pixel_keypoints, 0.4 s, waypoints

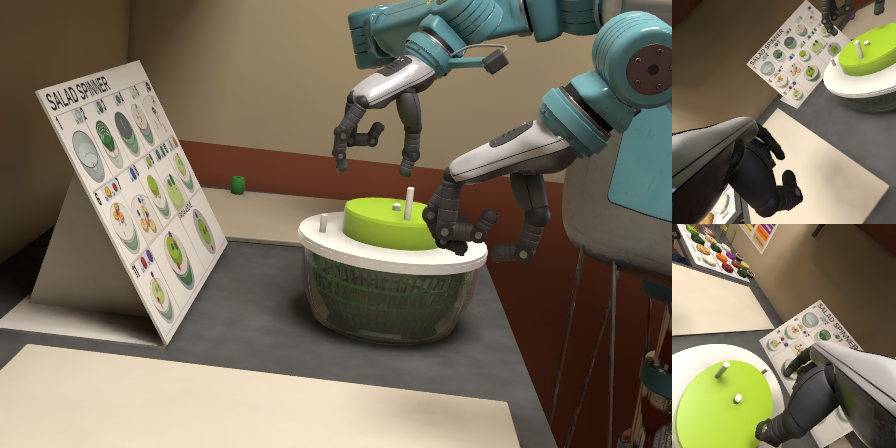R 45 -72 1142, -13 96 25, -92 -2 -39, 48, tips 15 2 124, 15 87 123, 6 44 74. L 127 35 835, -11 96 25, 97 16 -20, 10, tips 18 -29 107, 18 -65 108, 7 -44 74. Base. Camera 402, 11 -96 -25

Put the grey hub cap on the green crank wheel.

R475257599480393592448390602t501517483i501485485m500500500 L660359500654560501625553500t500500500i500500500m500500500 B500500500
